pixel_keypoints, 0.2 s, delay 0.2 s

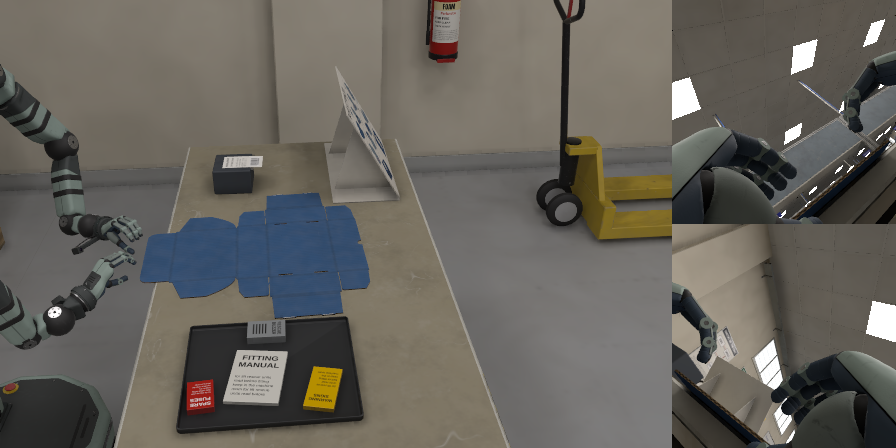R -511 109 1743, 57 -6 82, 22 -95 -23, 35, tips 12 15 104, 18 63 105, 3 63 105, -10 64 102. L -526 52 1851, 73 61 -32, -28 69 67, 35, tips 13 -16 105, 18 -63 105, 4 -63 106, -10 -64 102. Base. Camera 975, -1 -86 -50

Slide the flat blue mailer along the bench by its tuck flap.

R253573501292578500296551501t500503500i500497500m500498500r500497500 L271486501299537499301519502t500496500i500502501m500504500r500503500 B500500500
